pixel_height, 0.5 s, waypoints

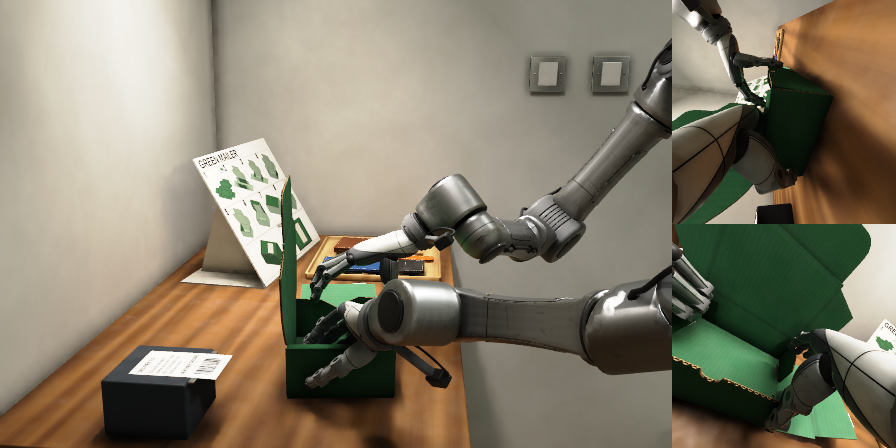R 39 404 1153, -20 98 3, -97 -20 15, 104, tips 10 1 135, 25 128 125, 7 129 126, -11 129 121. L -28 423 949, -69 70 18, -10 16 -98, 29, tips 15 -28 134, 25 -74 135, 6 -73 136, -11 -74 131. Base. Camera 463, 0 22 98, 100 1 0

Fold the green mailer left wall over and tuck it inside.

R360311055500500497493t501504501i500500500m500492502r500500500 L316371040500500500492t501494500i499501500m500503499r500510500 B500500500
